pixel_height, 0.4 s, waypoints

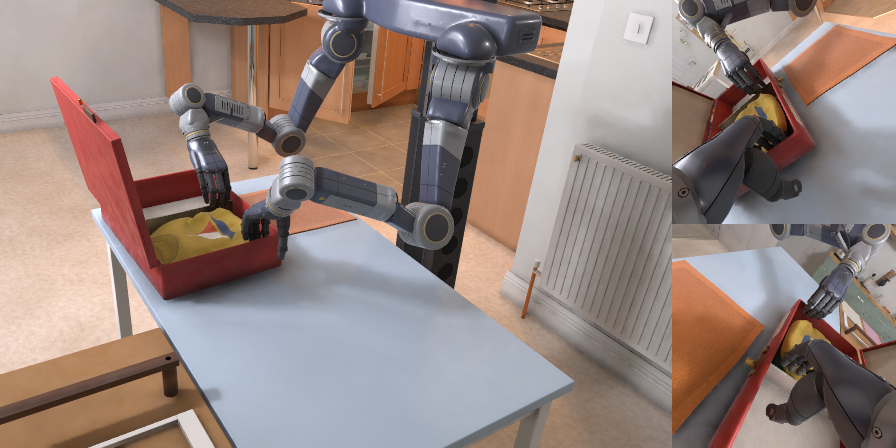R -252 698 1406, 0 100 0, 58 1 -82, 61, tips 15 9 125, 21 84 125, 4 84 125, -13 85 121, -28 87 110. L -94 698 1177, 0 100 0, 57 0 -82, 60, tips 15 -9 124, 21 -84 125, 4 -84 125, -12 -85 122, -27 -87 109. Base. Camera 776, 3 48 88, 100 -6 0

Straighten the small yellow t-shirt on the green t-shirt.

R215197067500500500499t500500500i500499500m500499500r500499500 L271248067500500500499t500499500i500500500r500500500l500500500 B500500500
